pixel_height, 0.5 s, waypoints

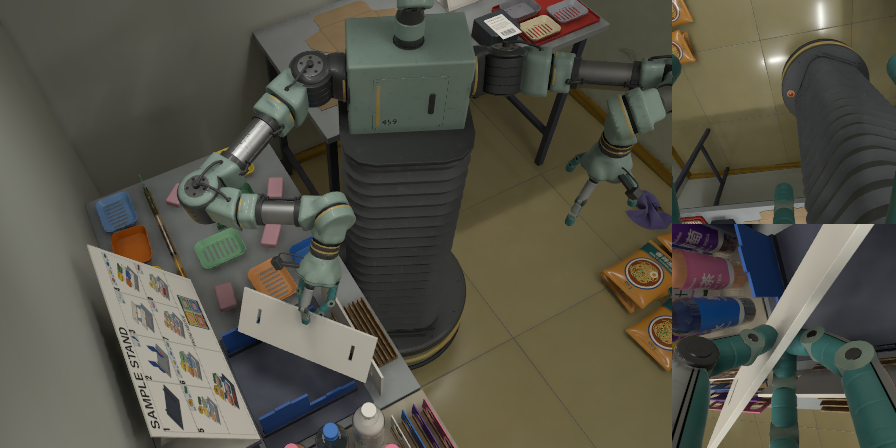R -105 1185 603, -24 82 -52, 33 57 75, 2, tips 0 -14 146, 6 3 146, -5 3 146. L 492 1041 796, 0 100 1, -67 1 -74, 142, tips 0 82 147, 71 -41 147, -71 -41 147. Base. Camera 1419, -3 82 58, 100 4 0

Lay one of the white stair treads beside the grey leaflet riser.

R293329200476571522498t500513493i485491490m516491489 L590194378 B500500500
